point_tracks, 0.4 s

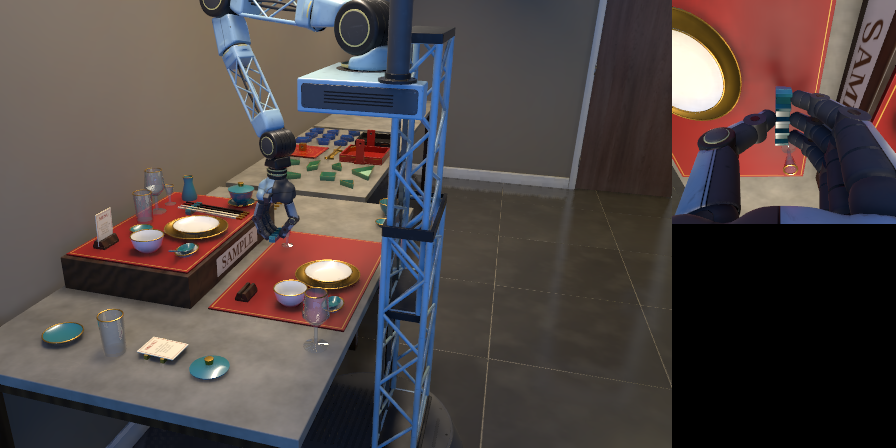R -187 20 1852, -5 93 37, -96 -15 24, 16, tips 0 -22 175, 30 17 178, 0 17 178, -30 17 178. Base. Camera 826, 2 -93 -37
0: (275.8, 193.2, 1.807)
1: (280.6, 230.4, 1.847)
2: (269.9, 228.7, 1.856)
3: (0.000, -0.022, 0.175)
4: (0.030, 0.017, 0.178)
5: (0.000, 0.017, 0.178)
6: (-0.030, 0.017, 0.178)
base: (0.000, 0.000, 0.000)

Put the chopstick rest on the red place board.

0: (306.7, 200.4, 1.893)
1: (308.6, 235.5, 1.935)
2: (302.5, 234.4, 1.940)
3: (0.000, -0.015, 0.173)
4: (0.030, 0.013, 0.176)
5: (0.000, 0.013, 0.177)
6: (-0.030, 0.013, 0.177)
